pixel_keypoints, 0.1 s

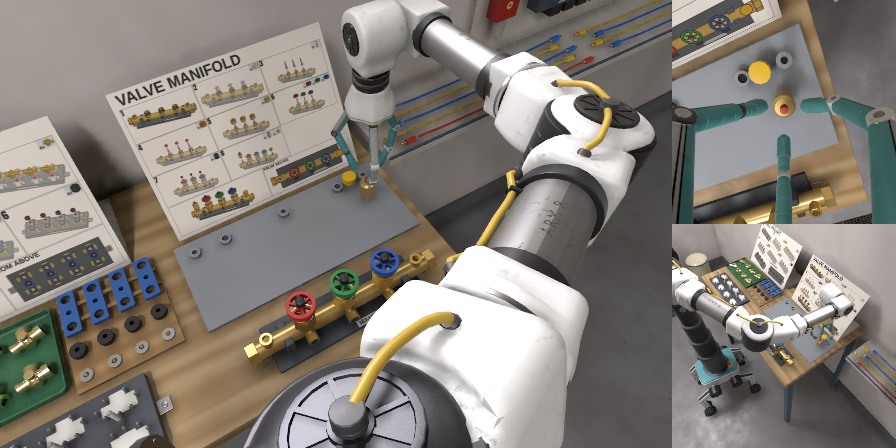R 62 -108 909, 3 58 81, 92 29 -25, 41, tips 0 -26 200, 23 13 200, -23 13 200. Base. Camera 769, -3 -59 -81

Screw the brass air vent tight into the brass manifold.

R531358519514419518546432516t500500500i500500500m500500500 B500500500
